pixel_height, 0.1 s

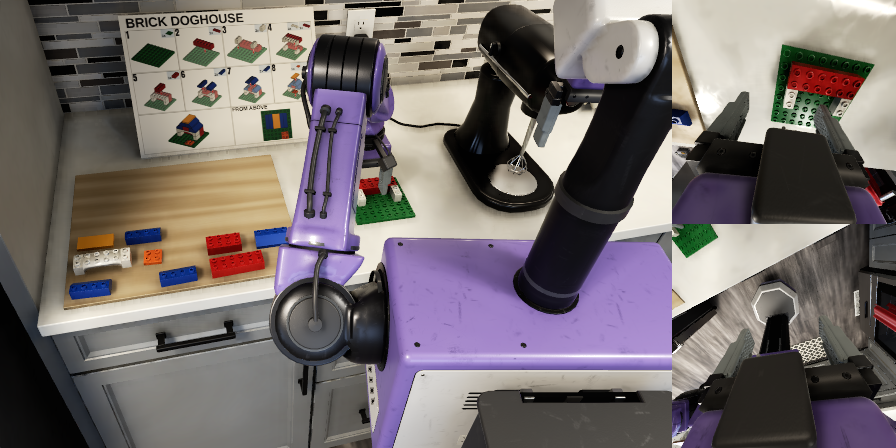R 392 469 702, 0 100 0, 100 0 4, 94. L 97 747 884, 0 100 0, 97 0 25, 94. Base. Camera 795, 5 69 72, 100 -7 0

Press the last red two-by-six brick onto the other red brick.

R573136326 L337191071500499500501
